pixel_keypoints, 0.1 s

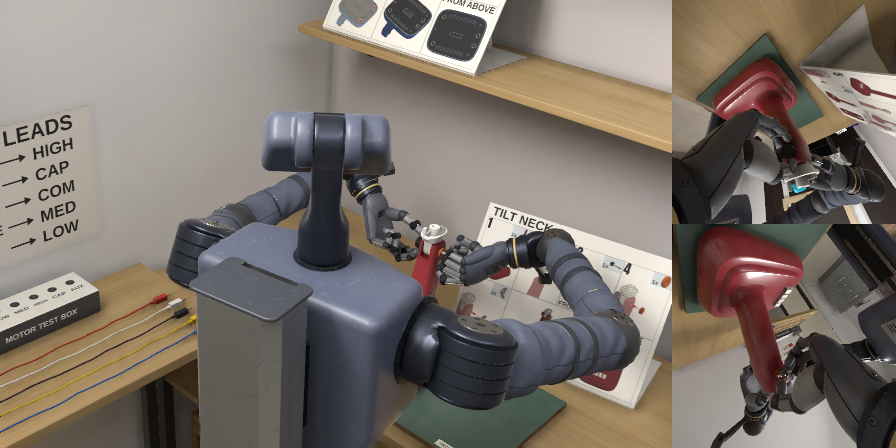R 213 58 1744, -72 -36 60, -62 72 -31, 14, tips 17 26 106, 17 67 108, 6 44 74, -10 40 66, -21 39 60. L 167 35 1784, 73 36 -59, 14 -91 -38, 26, tips 15 -27 124, 23 -68 125, 6 -68 125, -10 -40 66, -21 -39 59. Base. Camera 1110, 5 -88 -47

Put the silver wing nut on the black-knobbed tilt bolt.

R655577499608534498601550502t500503500i501494500m500500500r500500500l500500500 L537493500582515503579532496t500491497i500507499m500507499r500500499l500500499 B500500500
